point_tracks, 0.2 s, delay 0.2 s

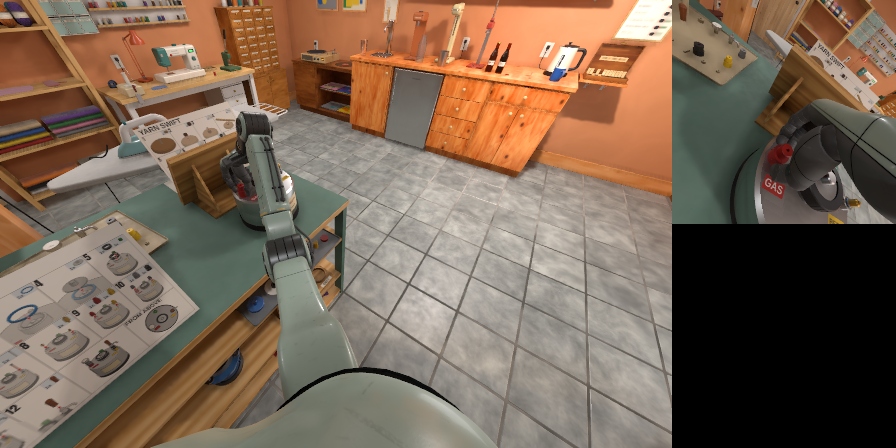R -318 -119 785, 1 71 71, -83 -39 40, 34, tips 19 30 148, 31 83 150, 8 82 150, -13 49 80. Base. Head 21 45. Camera 638, 0 -71 -71
0: (229.9, 155.9, 0.700)
1: (246.8, 190.7, 0.774)
2: (236.4, 185.5, 0.796)
3: (0.019, 0.030, 0.148)
4: (0.031, 0.083, 0.150)
5: (0.008, 0.082, 0.150)
6: (-0.013, 0.049, 0.080)
base: (0.000, 0.000, 0.000)
head: (0.368, 0.787)

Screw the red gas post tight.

0: (231.6, 156.8, 0.694)
1: (249.3, 190.9, 0.772)
2: (236.4, 187.2, 0.787)
3: (0.020, 0.029, 0.149)
5: (0.009, 0.082, 0.150)
6: (-0.013, 0.049, 0.079)
